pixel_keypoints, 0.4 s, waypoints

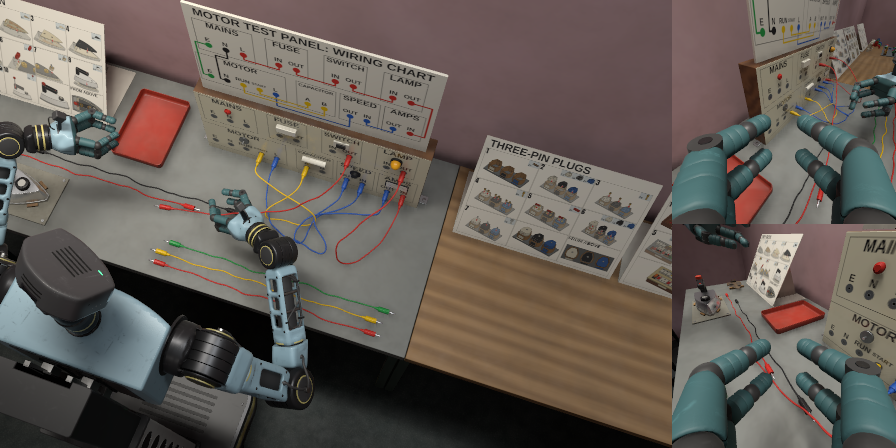R -274 -51 1653, -66 -52 54, 73 -62 29, 23, tips 18 -19 131, 19 19 131, -19 19 131, -19 -19 131. L -527 -215 1609, 91 -13 40, 29 89 -36, 23, tips 19 19 131, 19 -20 131, -19 -19 131, -19 19 131. Base. Camera 1682, 2 -39 -92

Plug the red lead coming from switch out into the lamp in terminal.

R380467545338469537347444540t500500500i500500500m500500500r500500500 L222369500278376499275349501t500500500i500500500m500500500r500500500 B500500500
